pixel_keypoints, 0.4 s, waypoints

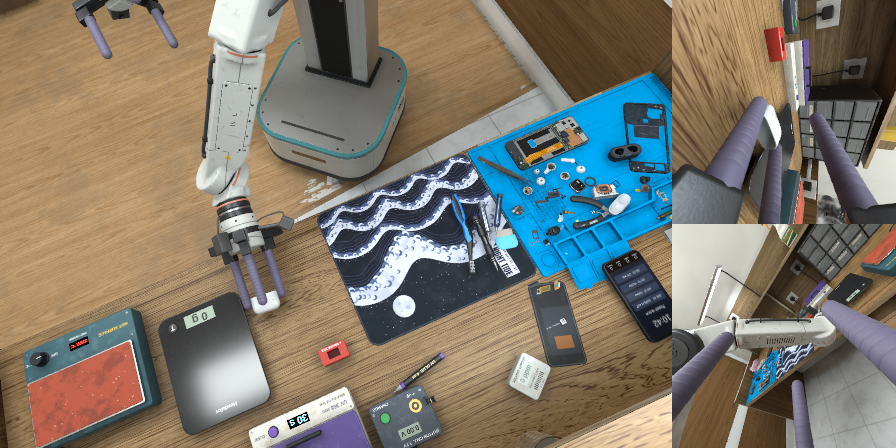R -337 -329 739, 51 82 -28, -85 53 2, 116. L -134 137 801, 33 94 -7, 10 -11 -99, 60. Camera 838, -10 -34 -93

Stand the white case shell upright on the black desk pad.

R278146500337180500270244500 L415506464440601481434597473
